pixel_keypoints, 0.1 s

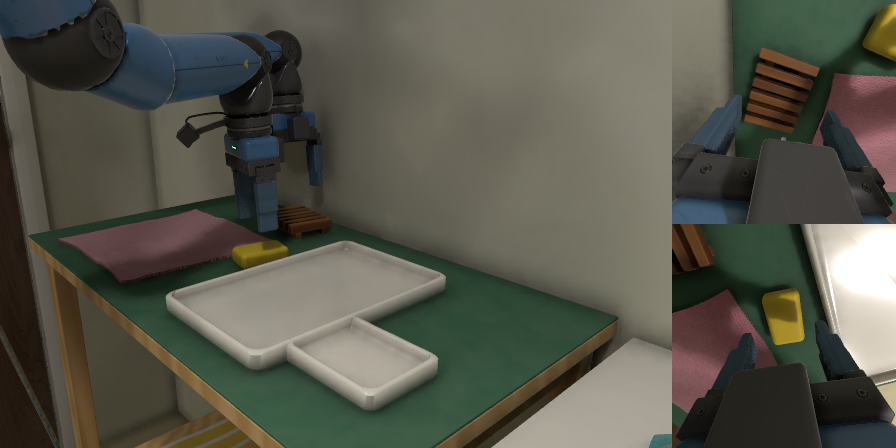R -119 -12 871, 4 95 31, 50 25 -83, 70. L -78 -73 1030, 8 98 20, -78 19 -60, 94. Base. Camera 322, 0 -95 -30

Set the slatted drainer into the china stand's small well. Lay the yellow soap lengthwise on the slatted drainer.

R414369498410476499433498499 L451341505429449509485436499 B500500500
